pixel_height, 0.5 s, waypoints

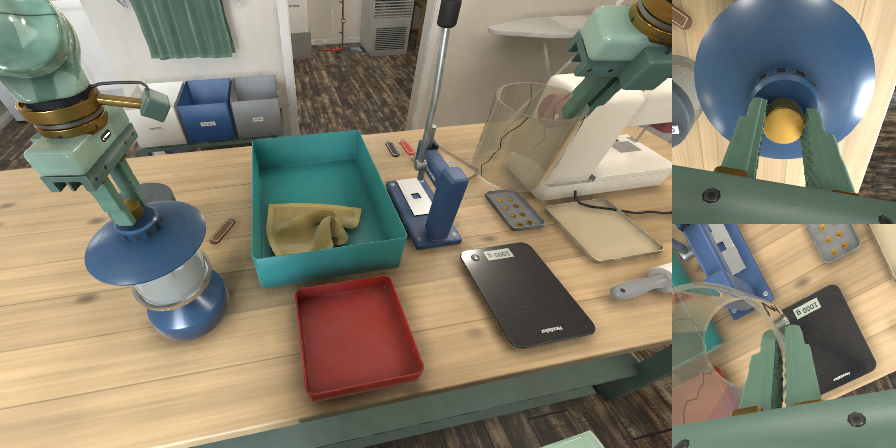R 319 190 396, 4 92 40, 100 -1 -8, 5. L -277 286 308, 0 100 0, 3 0 -100, 27. Base. Head -14 46. Camera 553, 0 72 70, 100 0 0

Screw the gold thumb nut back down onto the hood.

R577107364500500500495 L129208265500614500473
